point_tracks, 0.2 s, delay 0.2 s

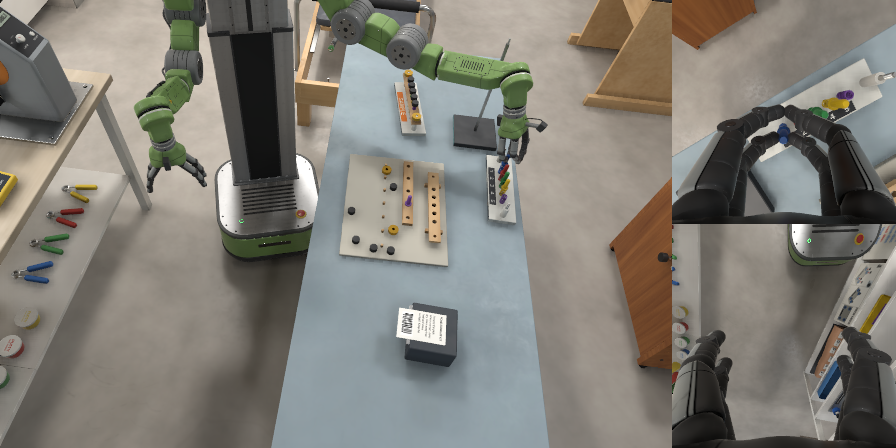R -453 -122 1386, -5 58 82, 98 -12 15, 126, tips 18 -74 147, 18 74 147, -18 74 147, -18 -74 147. L 529 -199 1454, 22 72 65, -63 62 -47, 0, tips 18 7 146, 18 -7 146, -18 -12 147, -18 12 147. Base. Camera 1143, 5 -58 -82
0: (166.0, 150.7, 1.288)
1: (149.3, 183.0, 1.375)
2: (202.1, 177.3, 1.396)
3: (0.018, -0.074, 0.147)
4: (0.018, 0.074, 0.147)
5: (-0.018, 0.074, 0.147)
6: (-0.018, -0.074, 0.147)
10: (513.2, 121.6, 1.376)
11: (510.8, 158.1, 1.449)
12: (513.9, 154.4, 1.459)
13: (0.018, 0.007, 0.146)
14: (0.018, -0.007, 0.146)
15: (-0.018, -0.012, 0.147)
16: (-0.018, 0.012, 0.147)
base: (0.000, 0.000, 0.000)

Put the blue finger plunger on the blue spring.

0: (165.8, 150.6, 1.288)
1: (149.1, 182.9, 1.375)
2: (202.0, 177.2, 1.396)
10: (511.5, 124.7, 1.386)
11: (509.3, 160.8, 1.459)
12: (512.4, 157.1, 1.469)
13: (0.018, 0.006, 0.145)
14: (0.018, -0.004, 0.144)
15: (-0.018, -0.005, 0.145)
16: (-0.018, 0.005, 0.145)
